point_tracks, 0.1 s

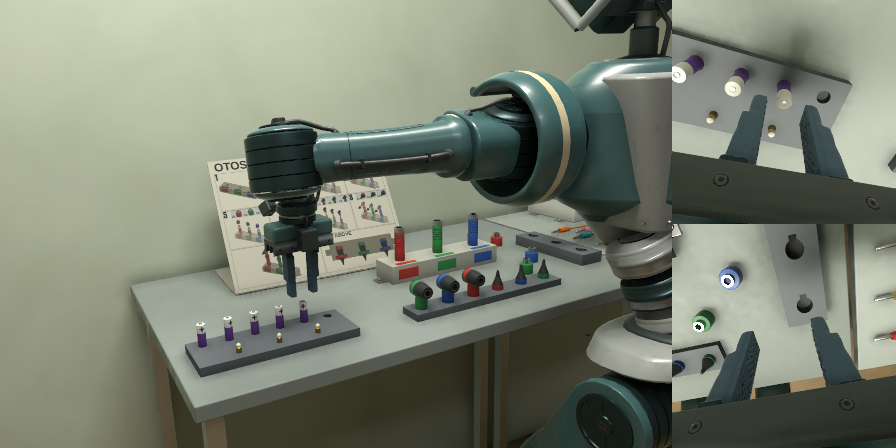R 517 -69 1364, 5 97 24, 89 -16 42, 46. L -60 111 1073, 5 97 25, 87 -17 47, 30. Base. Camera 1248, -5 -97 -24
0: (568.7, 138.2, 1.334)
1: (555.7, 194.0, 1.350)
2: (577.1, 190.1, 1.377)
10: (296.7, 220.0, 1.043)
11: (313.7, 283.1, 1.084)
12: (288.3, 289.1, 1.061)
base: (0.000, 0.000, 0.000)

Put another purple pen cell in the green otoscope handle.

0: (568.5, 138.3, 1.334)
1: (555.5, 194.1, 1.350)
2: (576.9, 190.2, 1.378)
10: (297.0, 228.9, 1.047)
11: (313.9, 291.4, 1.089)
12: (288.6, 297.6, 1.066)
